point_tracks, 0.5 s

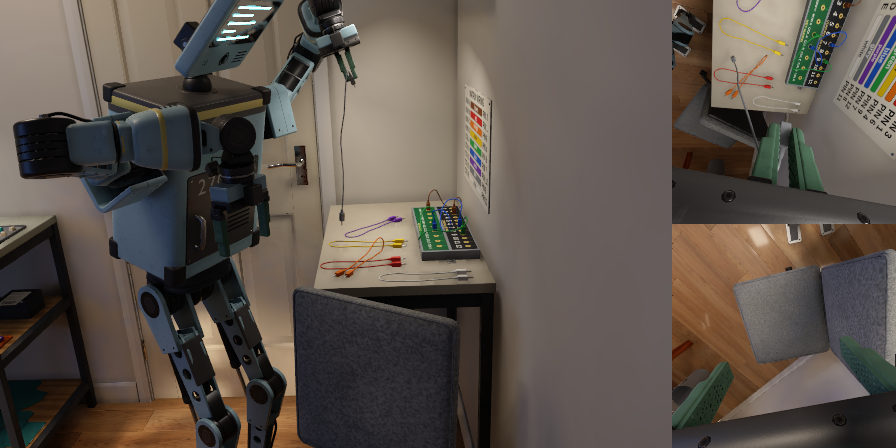R -177 31 1167, 6 95 32, 53 -30 79, 110. L 40 -402 1622, 35 93 12, 93 -34 -13, 11. Base. Camera 637, -6 -95 -32
0: (237.2, 179.4, 1.129)
1: (221.6, 250.1, 1.116)
2: (265.1, 228.6, 1.219)
10: (334.1, 32.1, 1.608)
11: (355.0, 72.8, 1.620)
12: (344.4, 76.9, 1.624)
base: (0.000, 0.000, 0.000)

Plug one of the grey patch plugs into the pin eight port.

0: (237.2, 179.5, 1.129)
1: (221.6, 250.2, 1.116)
2: (265.1, 228.7, 1.219)
10: (334.1, 32.1, 1.608)
11: (353.1, 73.5, 1.621)
12: (346.2, 76.2, 1.623)
